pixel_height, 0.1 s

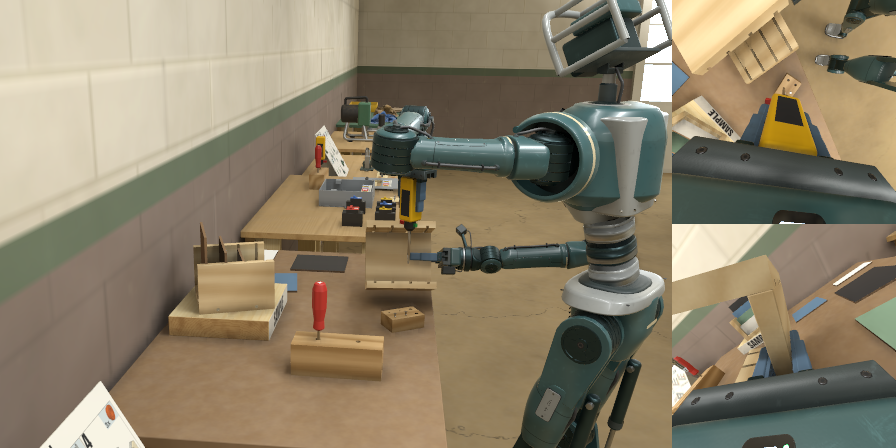R 223 572 1829, -100 -1 4, 3 39 92, 18. L 188 382 1644, 0 100 0, 69 0 -72, 42. Base. Camera 680, 0 25 97, 100 -1 0

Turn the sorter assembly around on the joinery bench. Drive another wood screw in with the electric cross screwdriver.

R413255113468500503482 L409225253500500500490 B500500500
